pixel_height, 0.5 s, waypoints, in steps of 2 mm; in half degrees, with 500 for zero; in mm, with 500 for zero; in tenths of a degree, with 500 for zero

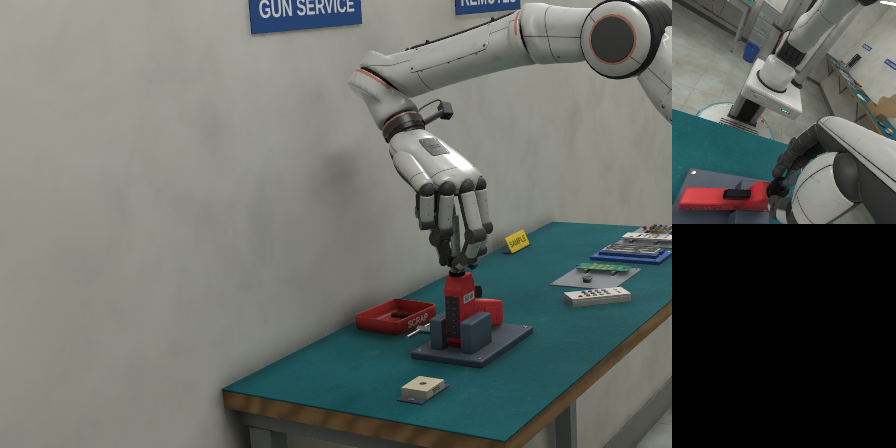R 154 370 1551, 0 100 0, 55 0 -83, 23, tips 21 43 176, 33 87 178, 9 87 177, -15 61 80, -31 60 72. Base. Camera 1305, -1 20 98, 100 7 0

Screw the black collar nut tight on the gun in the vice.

R455254468500396500511t499496500i500506500m500506500r500497511l502496509 B500500500
